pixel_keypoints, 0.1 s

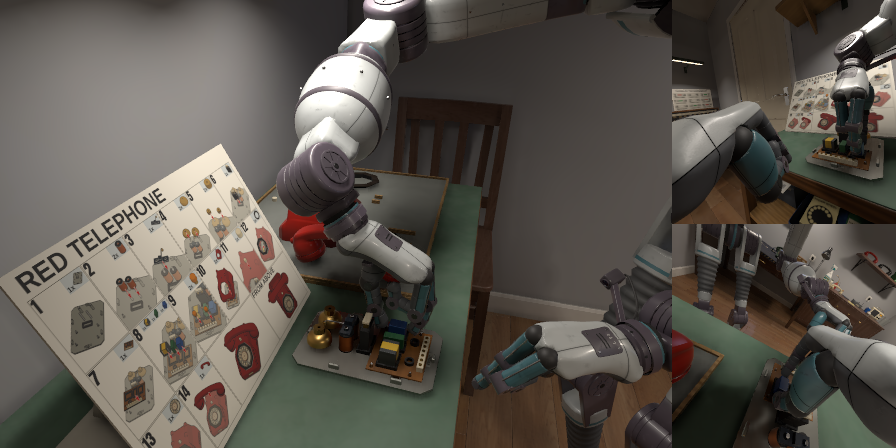R 94 146 742, 3 90 43, 93 14 -35, 16, tips 21 32 153, 23 83 155, 9 54 81. L 194 203 625, -71 56 43, 65 29 70, 0, tips 29 -54 100, 26 -59 153, 8 -54 93. Base. Camera 503, 1 -90 -44

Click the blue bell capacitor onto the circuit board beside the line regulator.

R563532495549632496574640494t500500500i500500500m500501509 L735672500653736500646735500t500498500i499499500m500500500 B500500500
